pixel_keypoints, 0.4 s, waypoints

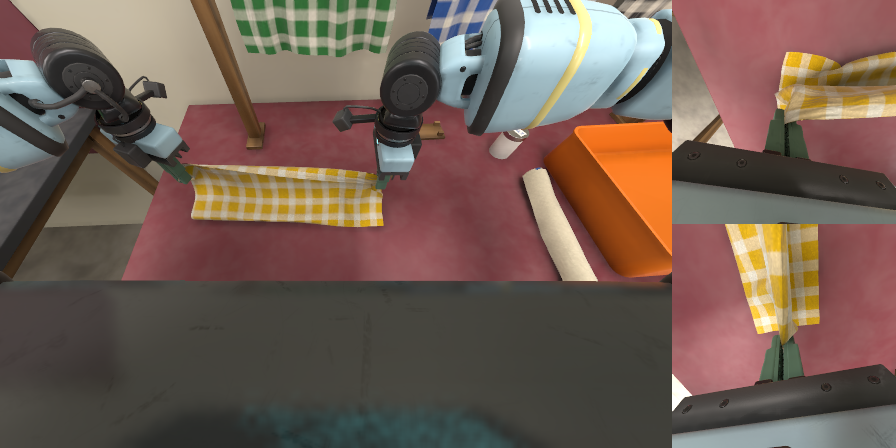R 93 -88 463, 0 46 89, -1 -89 46, 3. L -323 -100 469, 0 45 89, 94 30 -15, 2. Base. Head 0 63. Camera 1274, 0 -45 -89

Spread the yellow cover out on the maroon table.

R553365597542438573541423577 L320357597363425575353421577
